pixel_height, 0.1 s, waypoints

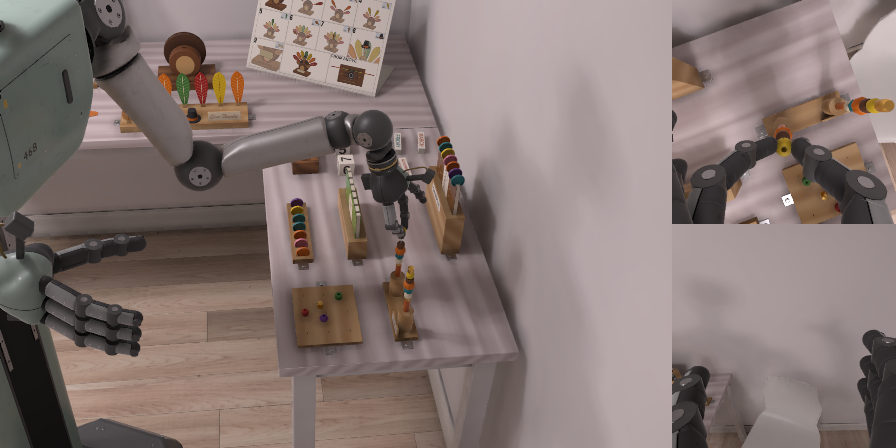R -216 683 693, 97 18 13, 14 -2 -99, 126, tips 0 -75 145, 23 74 147, 0 74 147, -23 74 147. L 166 1133 1339, 30 95 -10, -31 0 -95, 10, tips 0 15 145, 23 -91 138, 0 -13 146, -23 -90 138. Base. Camera 1334, 2 64 76, 100 -3 0

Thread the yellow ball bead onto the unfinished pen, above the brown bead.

R128285651500500500500 L401231186500500499490t500496499i500500500m500506498r500499500 B500500500
